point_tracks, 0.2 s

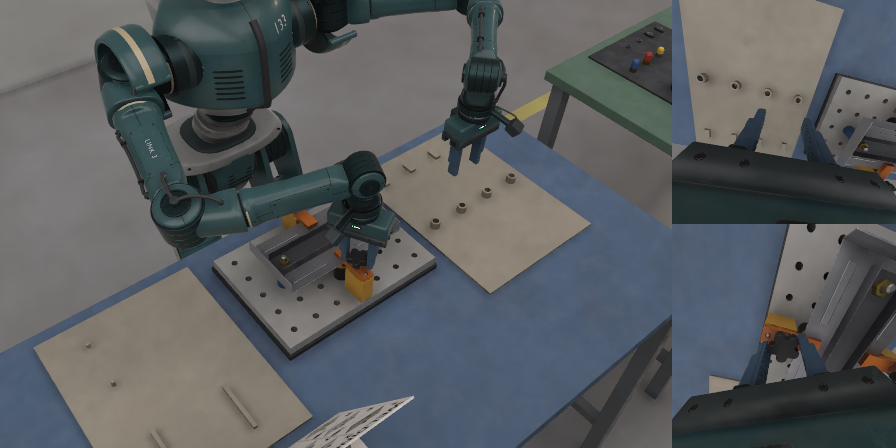R 41 62 1328, -2 68 73, -93 -28 24, 39. L 256 -122 1442, -3 69 72, -78 43 -45, 50. Base. Camera 1971, 3 -69 -72
0: (360.3, 211.2, 1.240)
1: (372.3, 261.3, 1.321)
2: (342.2, 251.9, 1.335)
10: (473.1, 113.6, 1.356)
11: (450.7, 168.9, 1.427)
12: (475.5, 155.0, 1.458)
base: (0.000, 0.000, 0.000)

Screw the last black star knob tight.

0: (359.9, 211.3, 1.240)
1: (361.8, 258.8, 1.324)
2: (352.1, 254.8, 1.330)
10: (473.0, 113.6, 1.356)
11: (450.6, 168.8, 1.427)
12: (475.3, 154.9, 1.458)
